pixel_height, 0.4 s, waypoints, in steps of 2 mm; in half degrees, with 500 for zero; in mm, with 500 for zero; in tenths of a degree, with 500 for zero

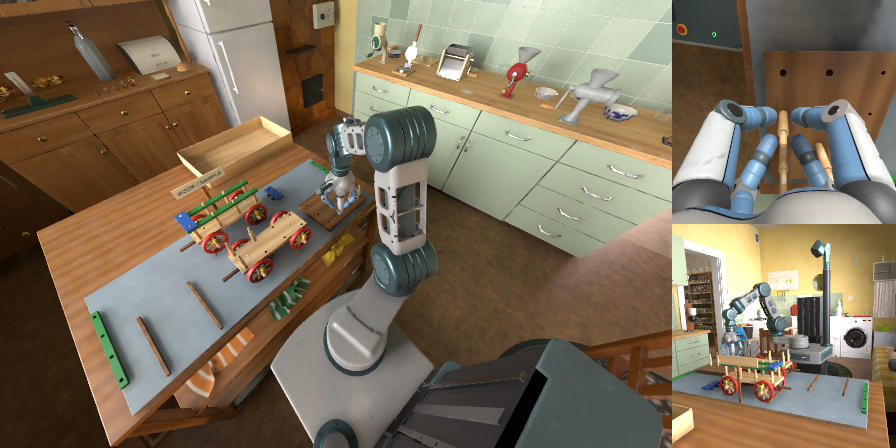R 14 626 587, 0 100 0, -5 0 100, 30, tips 0 -24 158, 24 0 157, 0 24 157, -24 0 157. Base. Camera 1490, 0 79 62, 100 0 0

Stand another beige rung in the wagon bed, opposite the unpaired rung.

R339204432500500500477t500513500i489500500m500489500r512500500 B500500500
